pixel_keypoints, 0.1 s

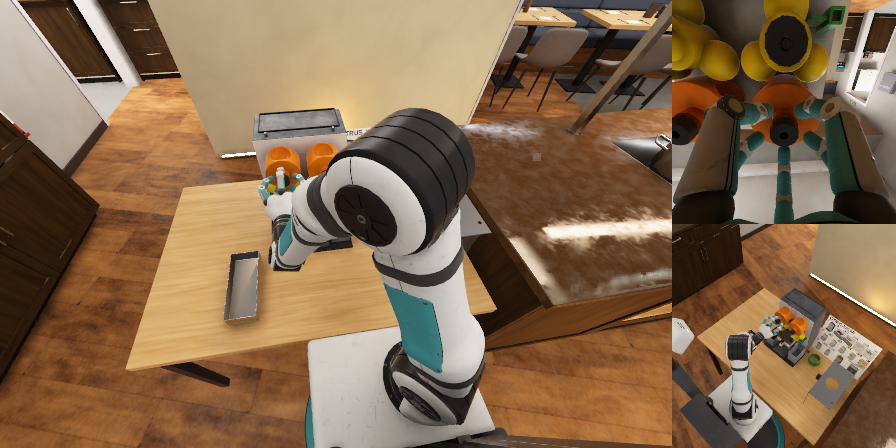R -151 -122 728, -16 -77 61, -59 -42 -68, 52, tips 0 -34 146, 32 -11 146, 20 27 146, -20 27 146, -33 -11 147. Base. Head -9 52. Camera 823, 0 -62 -78

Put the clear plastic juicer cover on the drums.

R449483497457448501437426493t500500500i500500500m500500500r500500500l500500500 B500500500
